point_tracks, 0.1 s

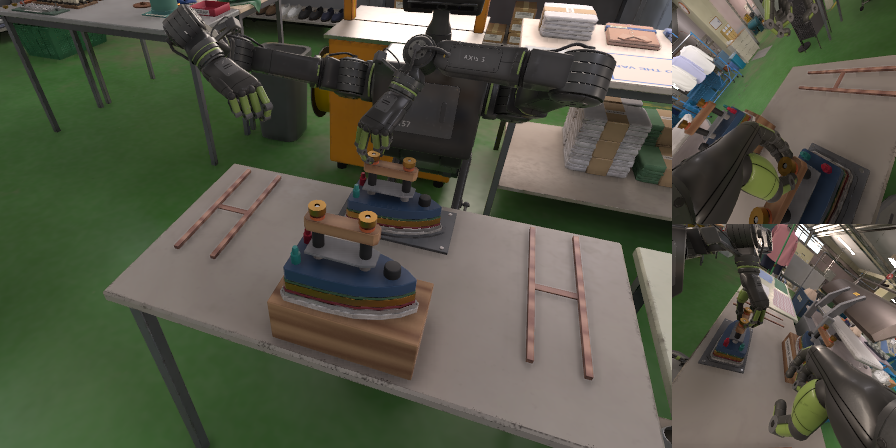R -169 -215 906, 20 78 60, 76 26 -59, 20, tips 16 22 106, 17 71 107, 6 44 74, -10 41 66, -22 39 59. L 84 -154 949, 1 77 64, 78 -41 48, 19, tips 15 -29 124, 24 -63 125, 6 -64 125, -9 -41 58, -21 -40 52. Base. Camera 667, 0 -77 -64
0: (235.7, 64.0, 0.835)
1: (248.6, 119.7, 0.918)
2: (261.1, 122.0, 0.895)
3: (0.016, 0.022, 0.106)
4: (0.017, 0.071, 0.107)
5: (0.006, 0.044, 0.074)
6: (-0.010, 0.041, 0.066)
7: (-0.022, 0.039, 0.059)
10: (375.7, 101.6, 0.872)
11: (379.3, 150.2, 0.959)
12: (366.3, 156.1, 0.940)
13: (0.015, -0.029, 0.124)
14: (0.024, -0.063, 0.125)
15: (0.006, -0.064, 0.125)
16: (-0.009, -0.041, 0.058)
17: (-0.021, -0.040, 0.052)
base: (0.000, 0.000, 0.000)

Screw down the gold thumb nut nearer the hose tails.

0: (235.5, 64.1, 0.835)
1: (248.4, 119.8, 0.919)
2: (260.9, 122.1, 0.895)
4: (0.016, 0.071, 0.107)
5: (0.006, 0.044, 0.073)
7: (-0.021, 0.039, 0.059)
10: (375.3, 101.4, 0.872)
11: (377.8, 152.4, 0.951)
12: (367.2, 153.8, 0.947)
13: (0.016, -0.047, 0.119)
14: (0.022, -0.056, 0.122)
15: (0.006, -0.055, 0.121)
16: (-0.010, -0.041, 0.056)
17: (-0.021, -0.041, 0.052)
